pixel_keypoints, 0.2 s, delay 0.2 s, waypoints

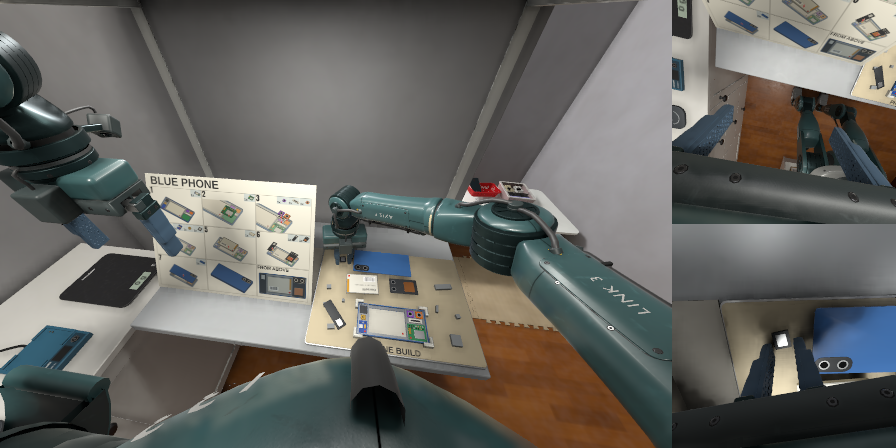R 21 103 649, 0 73 68, 100 -4 5, 23. L -289 26 319, 1 73 68, 99 8 -9, 110. Base. Camera 542, 0 -73 -68

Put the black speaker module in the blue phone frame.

R507508502500553502512552502 L230412501341532500258520499 B500501500
